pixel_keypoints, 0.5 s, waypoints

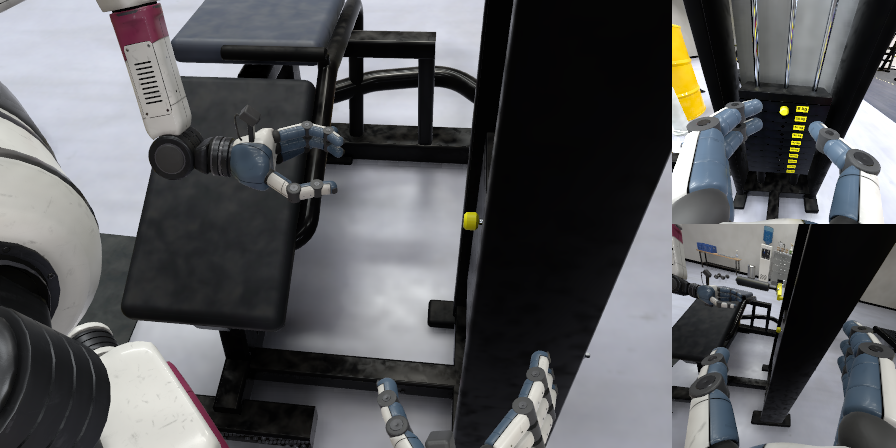R 119 154 637, 18 -64 75, 93 -14 -35, 126, tips 0 -75 145, 23 74 147, 0 74 147, -23 74 147. L -9 -84 1021, 99 11 -7, -13 77 -62, 54, tips 0 39 145, 23 -33 146, 0 -33 146, -23 -101 130. Camera 1465, -8 -63 -77

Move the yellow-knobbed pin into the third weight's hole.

R616903573 L419441541491478544497428539t500497500i500499500m500499500r500498499
